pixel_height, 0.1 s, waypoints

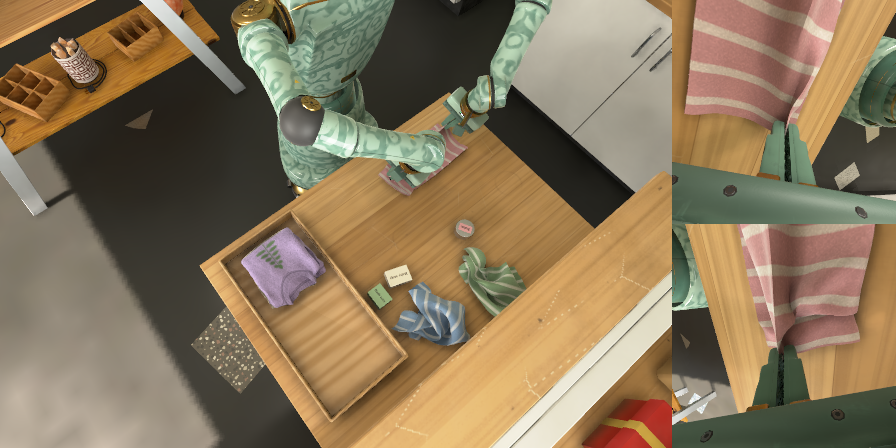R 148 963 498, -23 95 23, 70 32 -64, 3. L 314 968 662, -23 95 23, -69 -32 65, 2. Base. Camera 1011, -1 94 34, 100 1 0

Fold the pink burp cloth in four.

R392172054507503509497 L447122048507501508498 B500500500
